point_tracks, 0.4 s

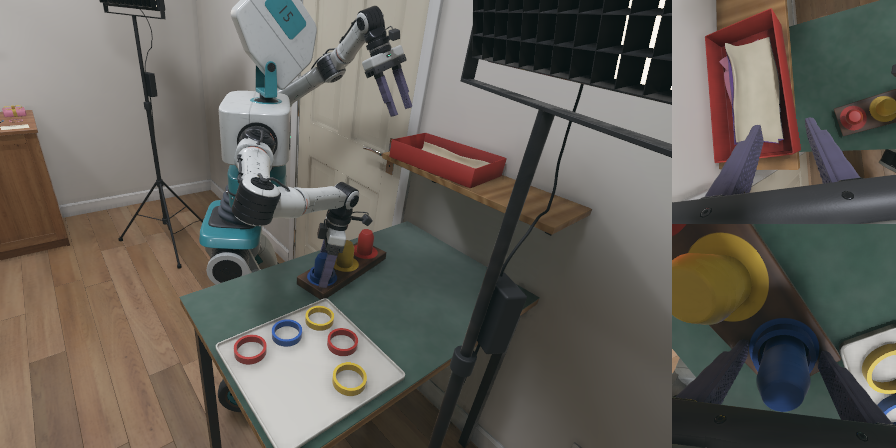R -40 146 1143, -25 86 45, 9 48 -87, 90. L 196 -352 1162, 39 87 32, -75 50 -45, 55. Base. Camera 723, 8 -87 -48
0: (331.4, 238.1, 1.088)
1: (320.7, 261.3, 1.191)
2: (322.7, 283.3, 1.095)
10: (385.9, 67.8, 1.124)
11: (391.2, 111.6, 1.145)
12: (407.7, 102.7, 1.178)
base: (0.000, 0.000, 0.000)

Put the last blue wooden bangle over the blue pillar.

0: (332.8, 221.9, 1.063)
1: (321.7, 246.9, 1.165)
2: (323.8, 268.2, 1.069)
